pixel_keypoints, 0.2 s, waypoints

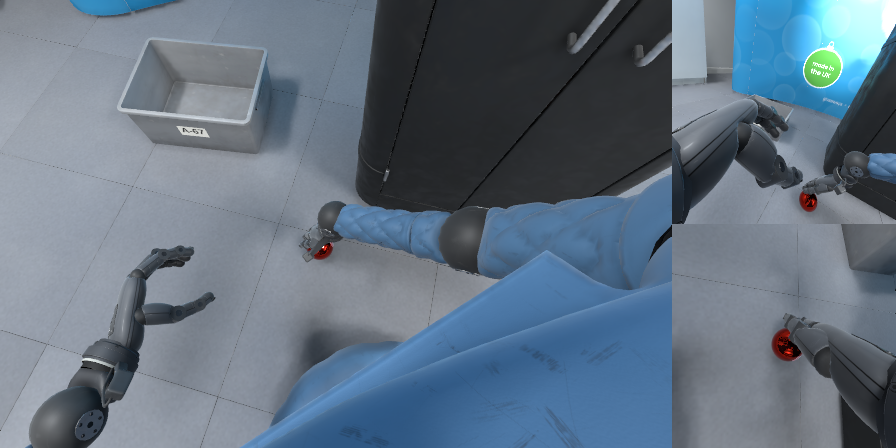R -12 83 877, 32 67 67, -56 -43 70, 28, tips 58 103 74, 33 142 97, 6 153 102, -22 144 97. L -228 85 533, 64 -25 72, 51 85 -16, 62, tips 17 -7 123, 27 -86 125, 6 -86 125, -16 -87 121. Head -30 69. Camera 969, 0 -36 -93

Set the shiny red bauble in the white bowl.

R479503511499553514491542507t500500500i500500500m500500500r500501500 L274626499368609500348546499t500499500i500501500m500500500r500500500 E500499
